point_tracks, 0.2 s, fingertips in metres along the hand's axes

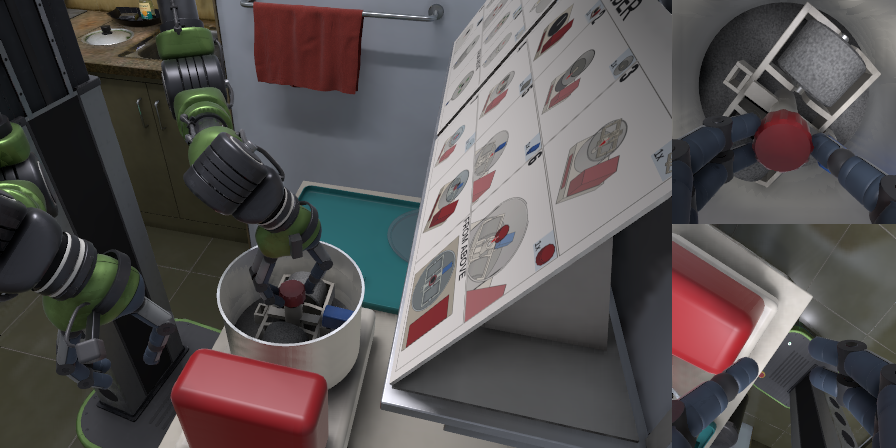R -239 157 557, 0 78 63, -91 25 -31, 35, tips 0 -27 145, 12 25 146, -12 25 146. L -66 99 738, -1 78 63, 94 -21 28, 33, tips 0 26 145, 12 -25 147, -12 -24 147. Base. Camera 1556, 0 -77 -63
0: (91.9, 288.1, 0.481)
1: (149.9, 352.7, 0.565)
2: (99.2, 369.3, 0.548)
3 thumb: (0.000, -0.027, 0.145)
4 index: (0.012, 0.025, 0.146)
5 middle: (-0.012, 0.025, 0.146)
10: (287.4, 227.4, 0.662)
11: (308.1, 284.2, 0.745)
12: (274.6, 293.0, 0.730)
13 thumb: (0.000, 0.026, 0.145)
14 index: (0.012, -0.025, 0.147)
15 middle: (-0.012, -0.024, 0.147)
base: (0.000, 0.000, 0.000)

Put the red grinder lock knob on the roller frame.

0: (91.7, 287.3, 0.481)
1: (149.7, 352.1, 0.565)
2: (99.0, 368.6, 0.548)
3 thumb: (0.000, -0.026, 0.145)
10: (287.0, 226.8, 0.663)
11: (303.4, 289.9, 0.735)
12: (280.5, 285.2, 0.743)
13 thumb: (0.000, 0.010, 0.139)
14 index: (0.012, -0.011, 0.142)
15 middle: (-0.012, -0.012, 0.143)
